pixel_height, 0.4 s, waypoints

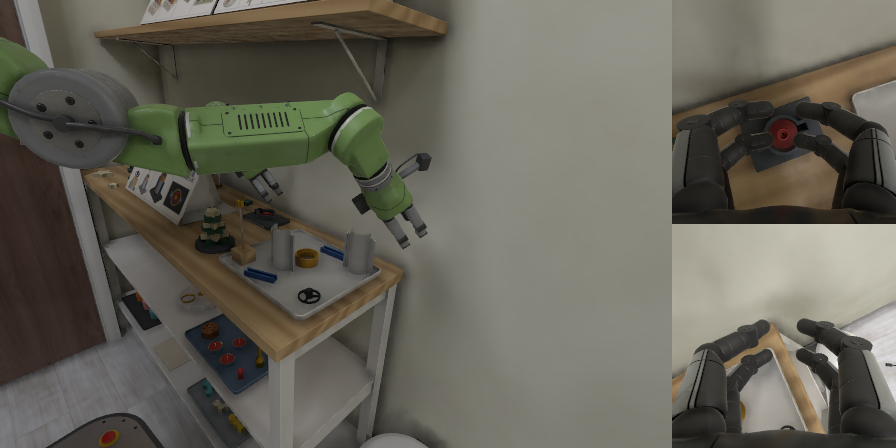R 148 249 574, 50 75 44, 36 27 -89, 27, tips 18 -21 146, 18 21 147, -18 21 147, -18 -21 147. L -166 324 924, 47 85 24, 46 0 -89, 19, tips 18 18 130, 18 -17 131, -18 -18 131, -18 18 131. Base. Camera 403, 3 40 92, 100 -7 0

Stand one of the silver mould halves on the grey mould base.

R404227153500500500501t500500500i500500500m500500500r500500500 L272193085500500500499t500500500i500500500m500501499r500500500 B500500500
